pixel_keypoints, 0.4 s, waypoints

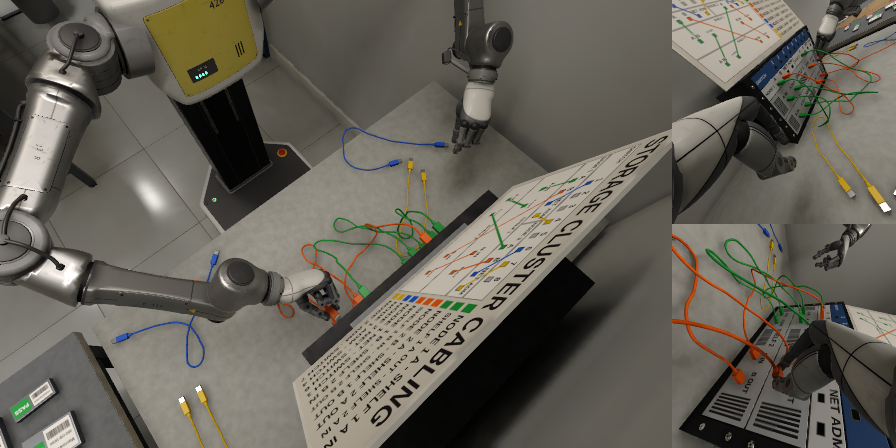R -12 188 770, 49 74 46, 74 -63 22, 5, tips 16 35 135, 20 63 138, 7 49 67, -12 47 60. L 305 -205 889, -7 59 81, 11 -80 59, 11, tips 15 -31 134, 16 -70 135, 7 -47 80, -11 -43 71. Base. Camera 941, -1 -38 -93

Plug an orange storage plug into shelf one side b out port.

R464574495491633498497624496t505520494i501477492m500500501r500500500 L636317500618370502619386497t500500500i500500501m500500499r500500499 B500500500
